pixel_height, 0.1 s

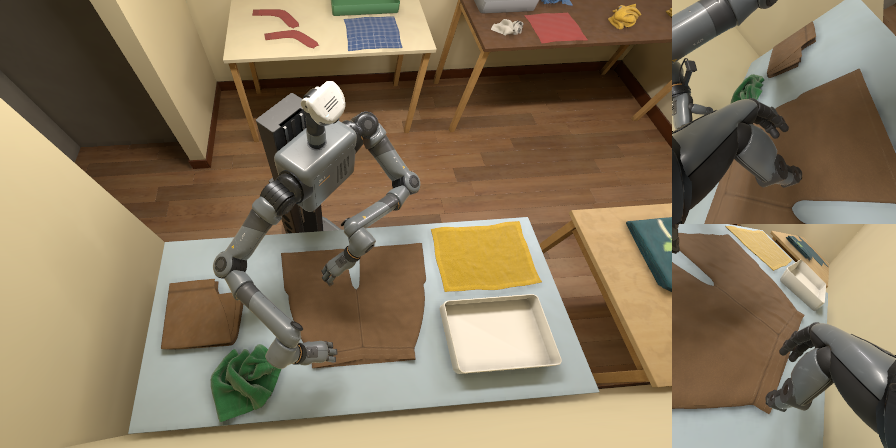R -66 1222 134, 1 100 0, 100 -1 8, 61, tips 17 9 124, 27 87 125, 6 87 124, -16 87 121. L -5 1213 430, 0 100 1, 84 0 54, 59, tips 17 -10 123, 27 -85 124, 6 -86 124, -16 -86 121. Base. Camera 1329, 0 88 47, 100 0 0

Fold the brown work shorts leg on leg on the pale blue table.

R318352099500500500486t501506500i500496500m500497500r500497500 L323270101500517500499t500500500i500501500m500502500r500502500 B500500500
